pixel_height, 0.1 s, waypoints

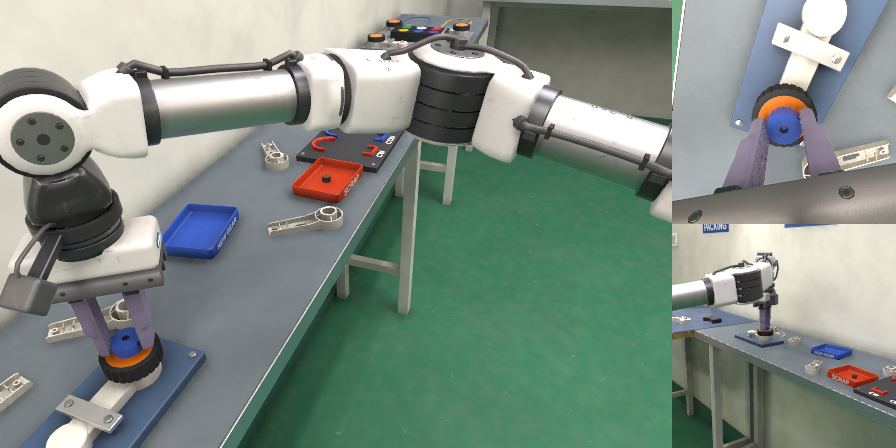R -219 357 337, 0 100 0, -98 0 -22, 28. Camera 424, -2 56 83, 100 3 0

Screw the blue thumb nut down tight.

R124336067500584501472
